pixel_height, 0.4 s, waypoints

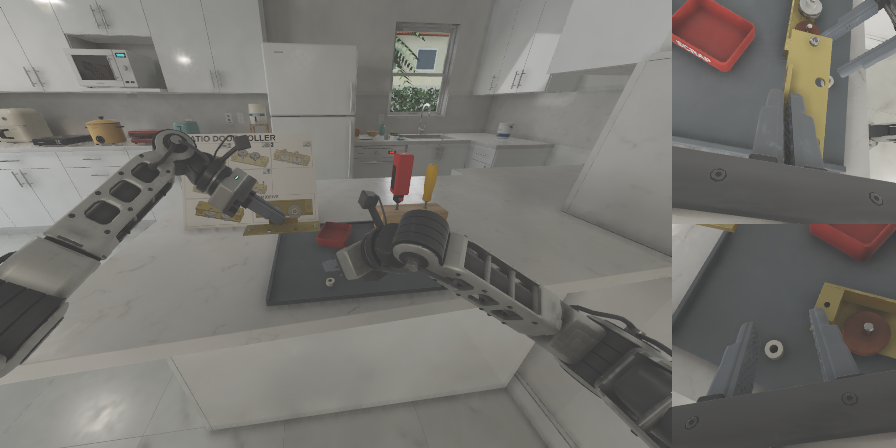R 5 283 370, -49 63 61, 78 0 63, 41. L -122 210 423, 76 64 10, 13 0 -99, 4. Base. Camera 349, 0 47 88, 100 0 0

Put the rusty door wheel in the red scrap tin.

R362247070500500500505 L277216140500500500496 B500500500
